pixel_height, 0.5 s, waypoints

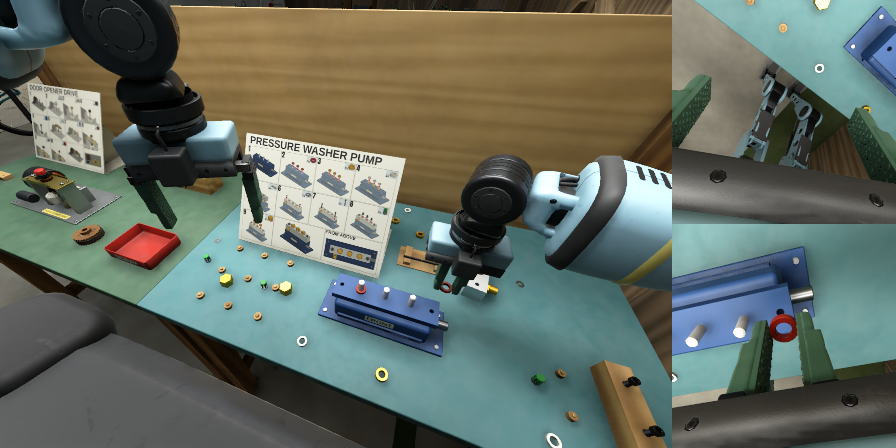R 203 392 261, 0 100 -1, 94 0 -33, 21. L -171 229 265, 0 100 0, 100 0 10, 110. Base. Camera 543, 0 68 73, 100 0 0

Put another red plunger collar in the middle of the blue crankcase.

R391279137501501500489 L212214314500500500500 B500500500
